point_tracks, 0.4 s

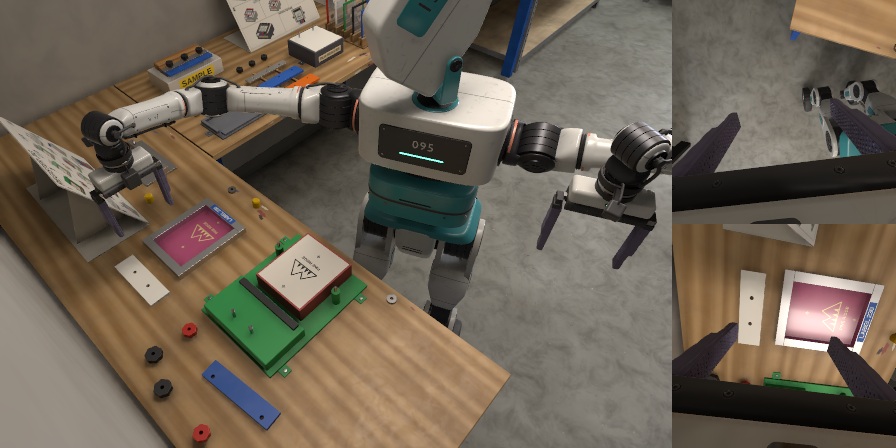R -467 -22 1153, 2 66 75, 69 -56 47, 128. L 472 53 921, 2 66 75, -94 -25 25, 128. Base. Camera 1026, -2 -66 -75
0: (125.7, 177.8, 1.062)
1: (115.8, 231.0, 1.118)
2: (169.1, 197.6, 1.187)
10: (602.6, 207.9, 0.831)
11: (538.2, 240.2, 0.939)
12: (619.1, 260.5, 0.902)
base: (0.000, 0.000, 0.000)

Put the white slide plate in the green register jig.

0: (108.2, 206.8, 1.059)
1: (108.2, 252.9, 1.125)
2: (145.4, 228.9, 1.173)
10: (602.4, 208.0, 0.831)
11: (538.0, 240.3, 0.939)
12: (618.9, 260.6, 0.902)
